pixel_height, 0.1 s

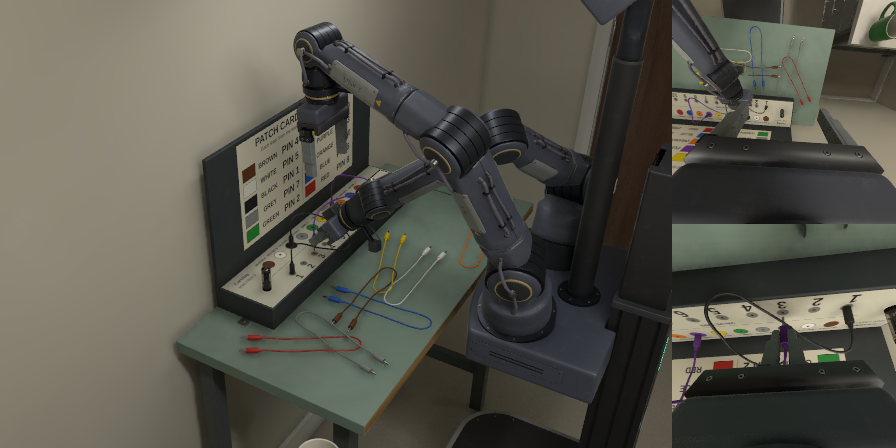R -46 1005 1524, -60 70 37, -52 0 -85, 10. L -18 677 1307, 6 100 -3, -52 1 -85, 100. Base. Camera 1110, 0 53 85, 100 0 0

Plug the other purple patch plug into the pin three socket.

R316238105500500500490 L326157433500500500500 B500500500
